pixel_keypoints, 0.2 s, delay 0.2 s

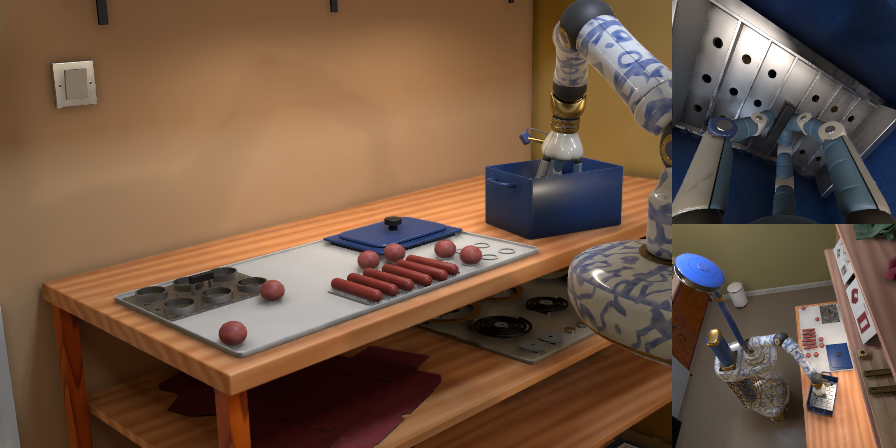R 492 -64 1958, -2 93 37, 92 -12 36, 8, tips 0 -20 146, 8 5 145, -6 5 146. Base. Camera 505, -4 -97 -25

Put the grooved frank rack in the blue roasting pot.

R724378500708458497728454502t500487500i513508501m484508501 B500500500
